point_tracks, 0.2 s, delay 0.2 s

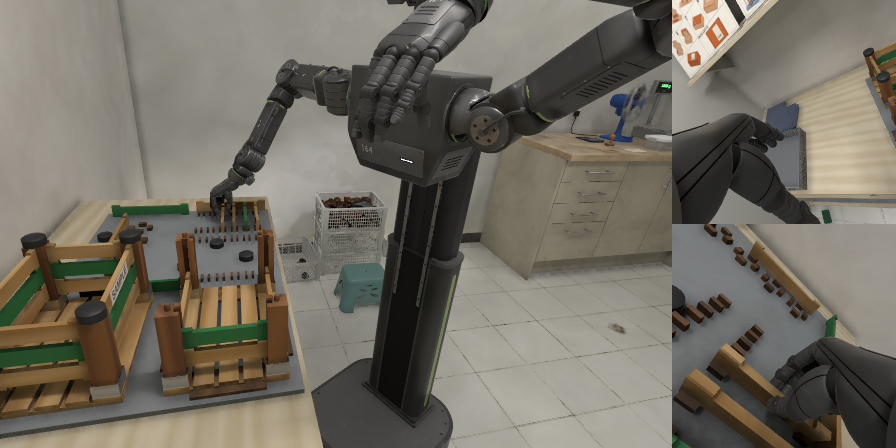R -371 -37 1257, -7 90 42, -97 4 -25, 6, tips 13 29 105, 21 48 106, 5 47 106, -8 34 55, -18 33 50. L 61 -101 393, -6 90 42, 72 -25 64, 81, tips 13 10 103, 18 -89 104, 3 -90 105, -11 -90 102, -24 -88 86. Base. Camera 570, 7 -90 -42
0: (219.2, 176.5, 1.206)
1: (225.4, 211.4, 1.260)
2: (217.1, 211.7, 1.253)
3: (0.013, 0.029, 0.105)
4: (0.021, 0.048, 0.106)
5: (0.005, 0.047, 0.106)
6: (-0.008, 0.034, 0.055)
7: (-0.018, 0.033, 0.050)
10: (412.3, -13.1, 0.342)
11: (423.1, 119.8, 0.425)
12: (361.3, 128.2, 0.361)
13: (0.013, 0.010, 0.103)
14: (0.018, -0.089, 0.104)
15: (0.003, -0.090, 0.105)
16: (-0.011, -0.090, 0.102)
17: (-0.024, -0.088, 0.086)
base: (0.000, 0.000, 0.000)

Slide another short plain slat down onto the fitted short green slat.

0: (219.0, 174.5, 1.202)
1: (224.3, 209.6, 1.256)
2: (217.9, 209.8, 1.251)
3: (0.014, 0.043, 0.100)
4: (0.019, 0.042, 0.104)
5: (0.005, 0.043, 0.103)
6: (-0.008, 0.034, 0.052)
7: (-0.017, 0.033, 0.048)
10: (412.3, -13.1, 0.342)
11: (423.0, 119.8, 0.426)
12: (361.2, 128.1, 0.361)
